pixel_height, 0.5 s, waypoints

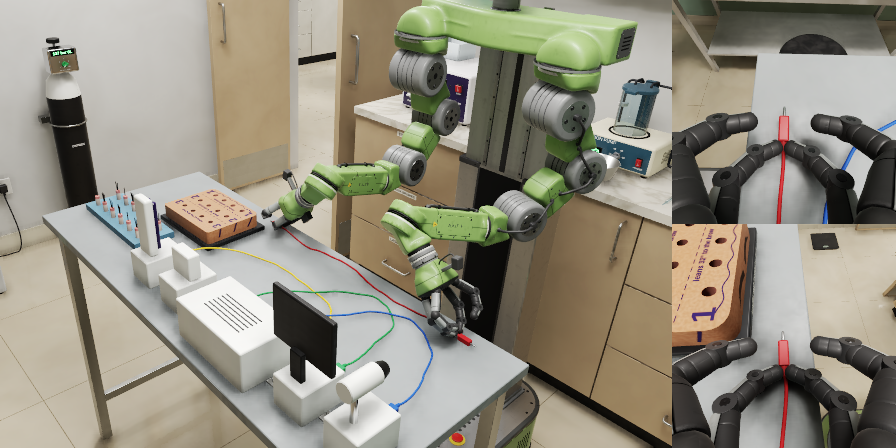R -131 771 1468, -48 69 54, 75 0 66, 44, tips 18 -30 131, 18 30 131, -18 8 143, -18 -9 143. L 279 770 1006, 48 69 -54, -74 0 -67, 44, tips 18 30 130, 18 -30 130, -18 -8 144, -18 8 144. Base. Camera 799, 1 47 88, 100 -3 0

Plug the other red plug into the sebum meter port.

R278208060500499500499t500500500i500500500m500480488r500520488 L458313062500501500499t500500500i500500500m500521488r500479488 B500500500
